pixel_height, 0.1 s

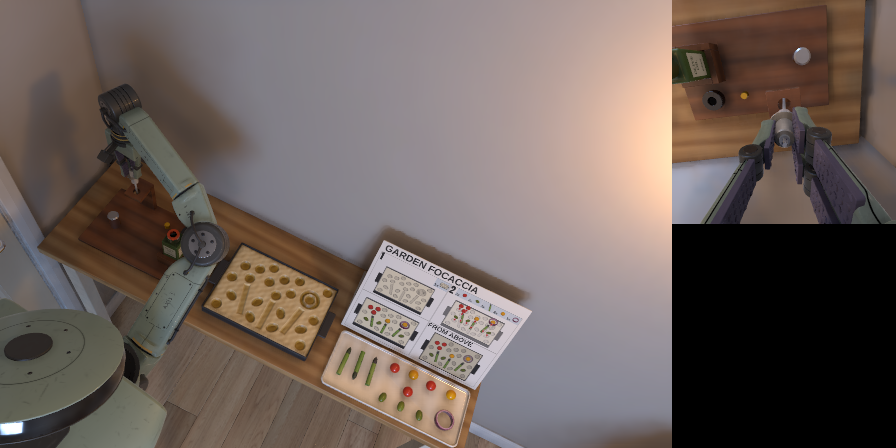R -296 1168 823, -1 100 0, -86 -1 51, 15. Base. Camera 1397, 17 84 52, 98 -20 0

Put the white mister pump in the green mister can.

R130160265500500500485 B500500500
